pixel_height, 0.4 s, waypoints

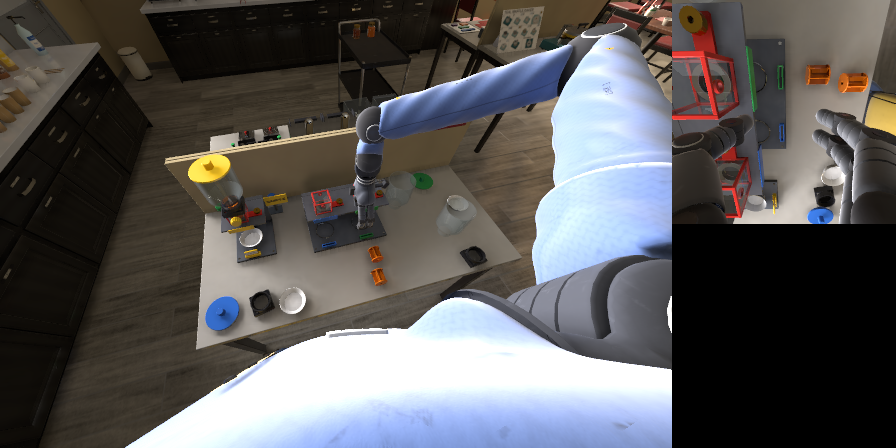R 91 694 514, -1 100 1, 18 1 -98, 81, tips 0 -52 176, 15 52 178, -15 51 178. Base. Head -15 56. Camera 927, 0 83 56, 100 0 0

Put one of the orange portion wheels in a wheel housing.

R377243106499491500501t500499500i500500500m500500500 B500500500
